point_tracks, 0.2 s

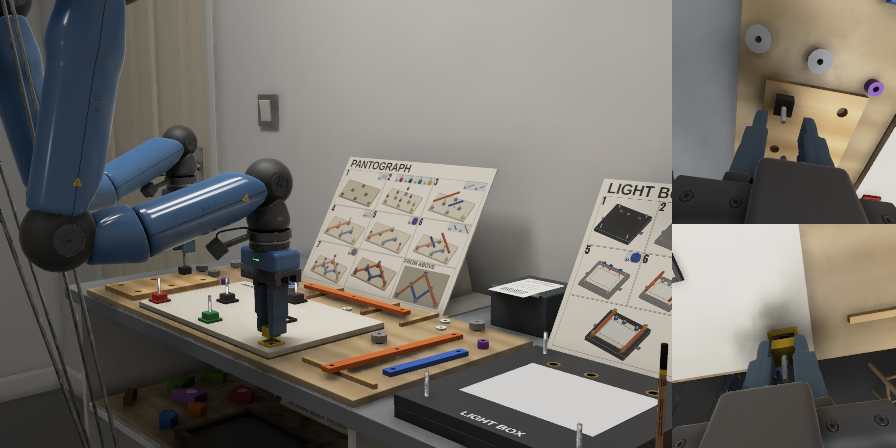R -100 158 1289, 1 99 16, 64 12 -76, 21. L -331 47 1790, 1 99 16, 65 12 -75, 32. Base. Camera 1248, -1 -99 -16
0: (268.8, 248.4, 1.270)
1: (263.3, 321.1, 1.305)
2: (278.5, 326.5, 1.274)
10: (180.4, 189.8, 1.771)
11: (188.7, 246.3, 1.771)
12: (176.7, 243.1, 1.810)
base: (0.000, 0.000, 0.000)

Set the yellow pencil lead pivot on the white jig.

0: (268.8, 251.3, 1.270)
1: (267.0, 325.2, 1.297)
2: (274.7, 327.9, 1.282)
10: (180.4, 189.8, 1.771)
11: (188.8, 246.3, 1.771)
12: (176.7, 243.1, 1.810)
